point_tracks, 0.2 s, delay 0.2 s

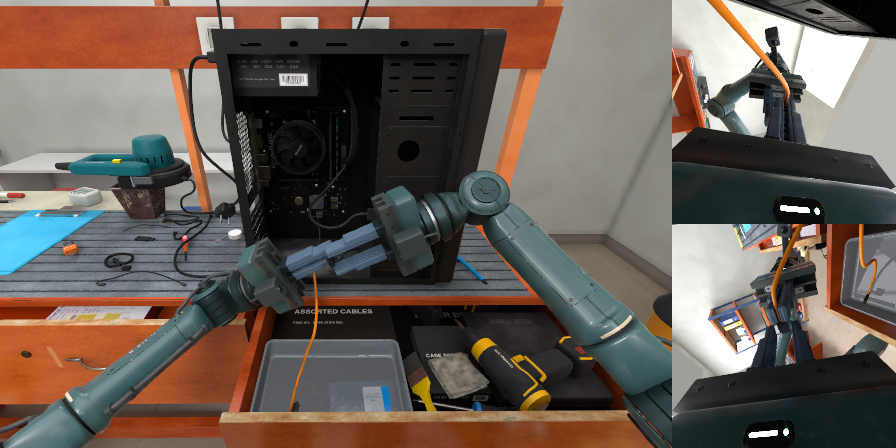R 4 47 437, -92 39 6, 38 82 44, 22. L -12 42 462, 88 -42 -24, -48 -75 -45, 3. Base. Head 0 29. Camera 1362, 0 -88 -48
0: (417.9, 223.4, 0.430)
1: (331.9, 245.3, 0.428)
2: (343.1, 268.3, 0.446)
10: (260.1, 281.8, 0.491)
11: (322.7, 245.5, 0.457)
12: (330.6, 256.8, 0.467)
base: (0.000, 0.000, 0.000)
head: (0.001, 0.498)

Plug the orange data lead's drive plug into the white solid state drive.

0: (442.6, 214.3, 0.428)
1: (356.2, 236.4, 0.426)
2: (366.4, 259.9, 0.444)
10: (260.1, 281.9, 0.491)
11: (323.3, 246.3, 0.457)
12: (330.1, 256.0, 0.466)
